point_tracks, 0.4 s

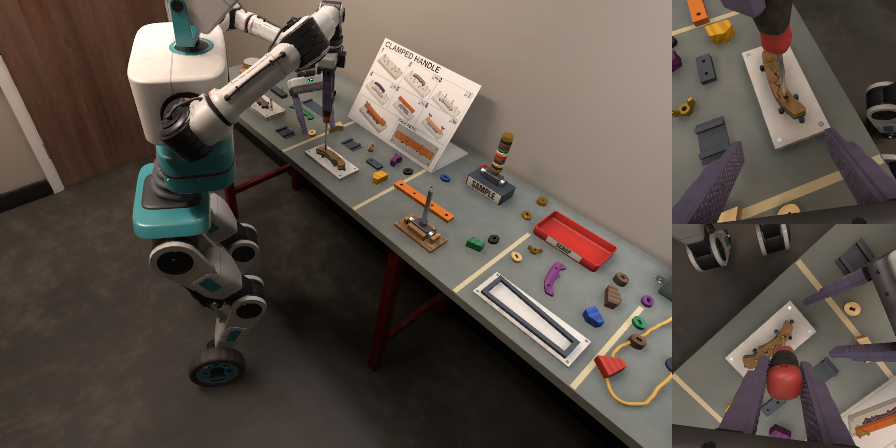R -24 -363 1361, -4 72 69, 17 -68 71, 33. L -58 -320 1502, 22 95 21, -89 28 -35, 90. Base. Camera 889, 5 -72 -70
0: (328.5, 63.9, 1.278)
1: (325.5, 106.7, 1.342)
2: (328.7, 98.1, 1.380)
10: (309.3, 90.1, 1.477)
11: (302.4, 130.2, 1.483)
12: (332.5, 123.4, 1.522)
base: (0.000, 0.000, 0.000)

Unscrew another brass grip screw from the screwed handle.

0: (328.3, 64.2, 1.281)
1: (329.0, 103.8, 1.359)
2: (324.7, 101.1, 1.369)
10: (309.5, 90.0, 1.477)
11: (302.5, 130.1, 1.483)
12: (332.6, 123.3, 1.522)
